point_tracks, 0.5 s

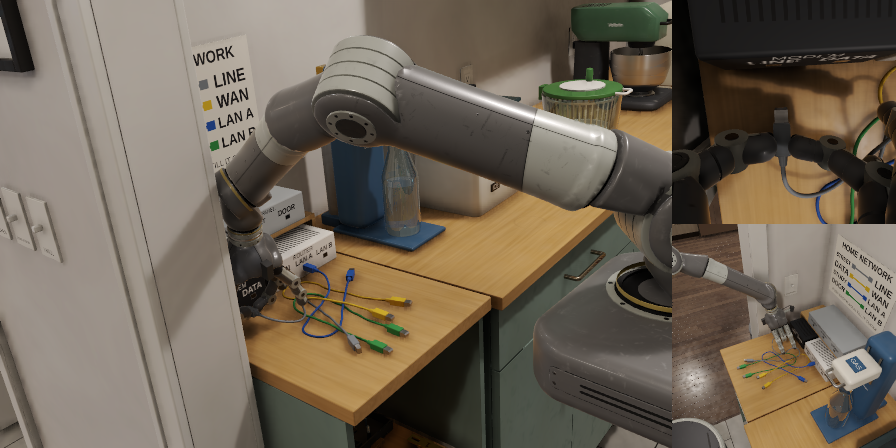R -155 165 1271, 0 81 59, 73 -40 55, 9, tips 0 -18 157, 30 94 176, 0 14 160, -30 94 176. Base. Camera 662, -10 -92 -38
0: (247.2, 261.2, 1.201)
1: (245.7, 314.7, 1.263)
2: (258.1, 307.4, 1.279)
3: (0.000, -0.018, 0.157)
4: (0.030, 0.094, 0.176)
5: (0.000, 0.014, 0.160)
6: (-0.030, 0.094, 0.176)
base: (0.000, 0.000, 0.000)

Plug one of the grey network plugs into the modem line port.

0: (246.9, 261.2, 1.200)
1: (247.2, 313.3, 1.266)
2: (255.7, 308.3, 1.277)
3: (0.000, -0.012, 0.155)
5: (0.000, 0.004, 0.156)
6: (-0.030, 0.093, 0.177)
